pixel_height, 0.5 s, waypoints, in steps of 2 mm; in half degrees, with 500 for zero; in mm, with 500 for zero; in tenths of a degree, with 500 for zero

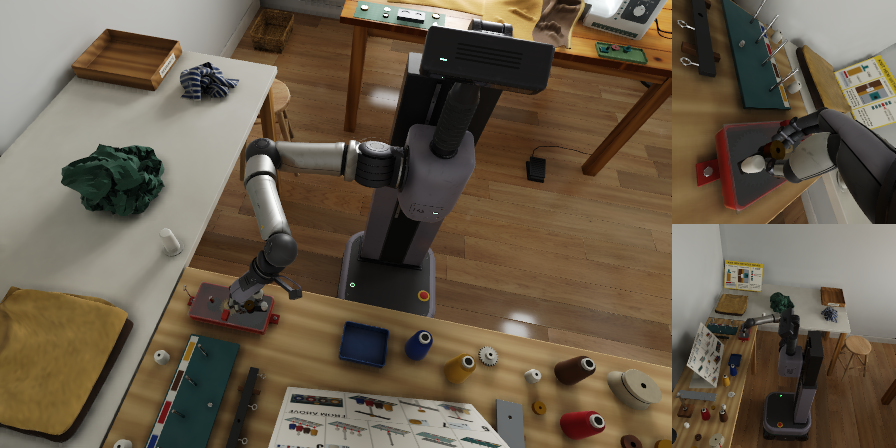R -156 894 352, 0 100 0, -91 0 -42, 20, tips 13 22 105, 20 54 106, 5 55 106, -8 34 55. Base. Camera 1728, 5 83 55, 100 -6 0

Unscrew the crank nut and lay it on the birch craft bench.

R248304418500421500482t501515497i499493498m500494497r500500497 B500500500
